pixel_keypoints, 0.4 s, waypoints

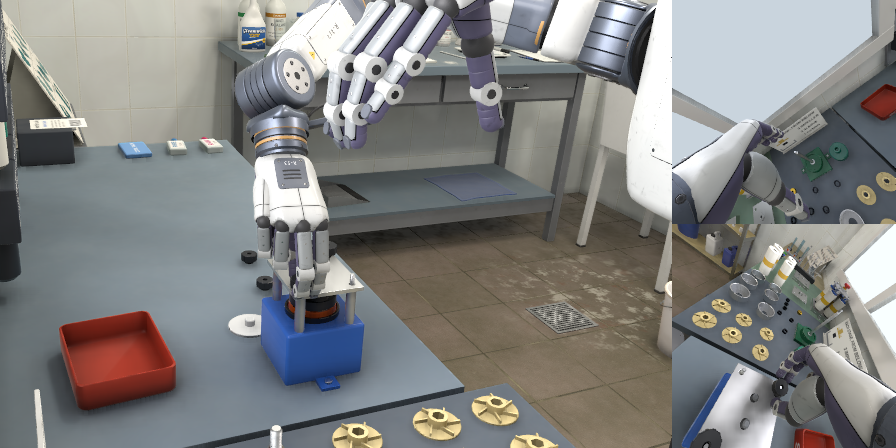R -40 61 810, -7 92 38, 28 38 -88, 29, tips 14 25 124, 24 69 125, 6 69 125, -10 40 66, -22 39 59. L 56 -71 485, -6 92 38, 92 -10 39, 96, tips 15 12 123, 21 -106 124, 4 -106 125, -13 -107 122, -28 -104 102. Base. Camera 505, 6 -92 -38

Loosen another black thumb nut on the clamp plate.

R470428502460566496469588508t501506501i499497499m500496500r500500499l500500500 L603101501 B500500500
